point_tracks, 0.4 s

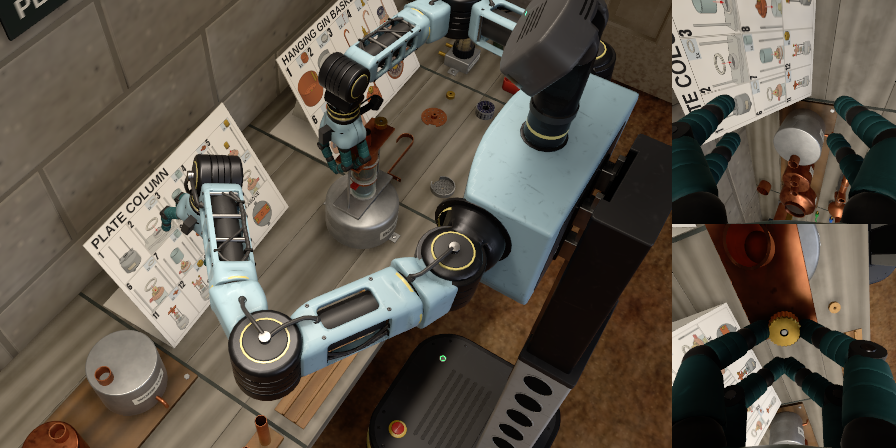R 12 -120 1406, -1 58 82, 64 63 -44, 18, tips 18 -17 130, 19 17 131, -19 5 130, -19 -4 130. L -248 22 1275, -32 42 85, 77 64 -3, 79, tips 19 48 131, 19 -47 131, -19 -48 131, -19 48 131. Base. Camera 1358, 0 -58 -82
0: (342.3, 117.9, 1.308)
1: (335.1, 155.3, 1.414)
2: (347.7, 166.9, 1.398)
3: (0.018, -0.017, 0.130)
4: (0.019, 0.017, 0.131)
5: (-0.019, 0.005, 0.130)
6: (-0.019, -0.004, 0.130)
10: (205.1, 205.3, 1.173)
11: (215.3, 253.7, 1.273)
12: (172.2, 217.5, 1.276)
13: (0.019, 0.048, 0.131)
14: (0.019, -0.047, 0.131)
15: (-0.019, -0.048, 0.131)
16: (-0.019, 0.048, 0.131)
base: (0.000, 0.000, 0.000)

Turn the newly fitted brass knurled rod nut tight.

0: (341.4, 115.8, 1.309)
1: (337.8, 154.8, 1.413)
2: (343.1, 163.2, 1.401)
3: (0.019, 0.012, 0.113)
4: (0.019, -0.026, 0.099)
5: (-0.019, -0.033, 0.095)
6: (-0.019, 0.033, 0.097)
10: (205.5, 205.2, 1.173)
11: (215.6, 253.6, 1.273)
12: (172.6, 217.4, 1.276)
14: (0.019, -0.048, 0.131)
